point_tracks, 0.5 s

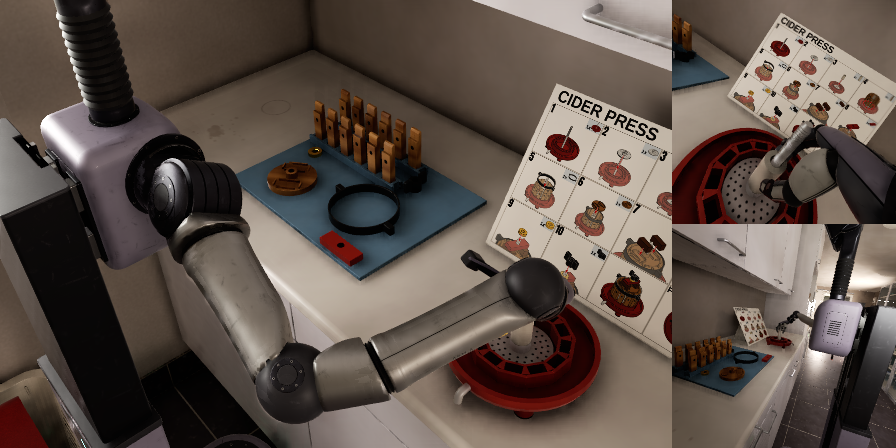R 270 122 1024, -14 57 81, 78 -44 44, 34, tips 13 16 104, 20 64 105, 5 62 105, -8 35 49. Base. Camera 868, -7 -78 -63
0: (559.9, 265.2, 0.927)
1: (514.0, 319.3, 1.013)
2: (539.6, 300.3, 1.036)
3: (0.013, 0.016, 0.104)
4: (0.020, 0.064, 0.105)
5: (0.005, 0.062, 0.105)
6: (-0.008, 0.035, 0.049)
base: (0.000, 0.000, 0.000)

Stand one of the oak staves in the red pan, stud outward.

0: (560.6, 254.5, 0.918)
1: (513.0, 310.8, 1.003)
2: (541.1, 290.3, 1.029)
3: (0.013, 0.013, 0.104)
5: (0.005, 0.065, 0.105)
6: (-0.008, 0.034, 0.055)
